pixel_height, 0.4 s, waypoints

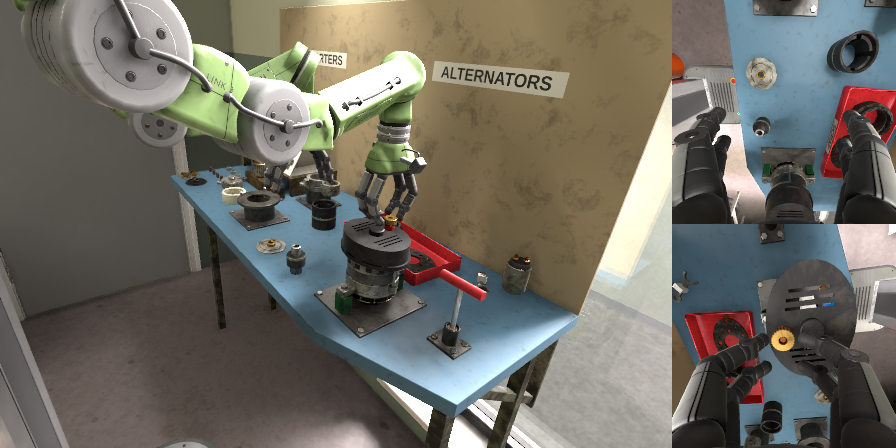R 111 311 705, 0 100 0, -87 0 -50, 32, tips 18 -24 147, 18 24 147, -18 23 146, -18 -23 147. L -73 305 871, 0 100 0, 82 0 57, 126, tips 19 74 147, 18 -73 147, -18 -73 147, -18 74 147. Base. Camera 500, 2 43 90, 100 -4 0

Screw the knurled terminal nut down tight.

R381215190500392499501t500499500i500500500m500500500r500500500 L299179195500500500500t500500500i500500500m500500500r500501500 B500500500
